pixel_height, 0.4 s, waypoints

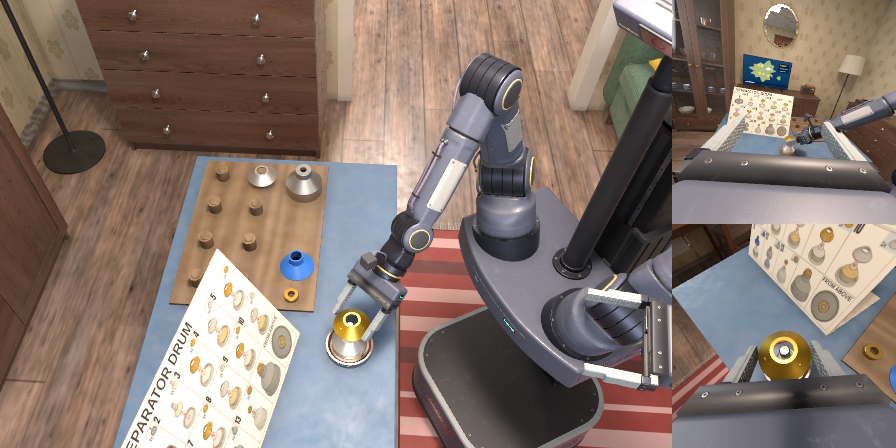R 29 1112 630, -52 69 -51, -70 0 71, 75. L 370 801 437, -96 7 27, 26 -8 96, 110. Base. Camera 1213, 0 78 62, 100 0 0

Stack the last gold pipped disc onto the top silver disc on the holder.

R350333057500500500489 L592331412
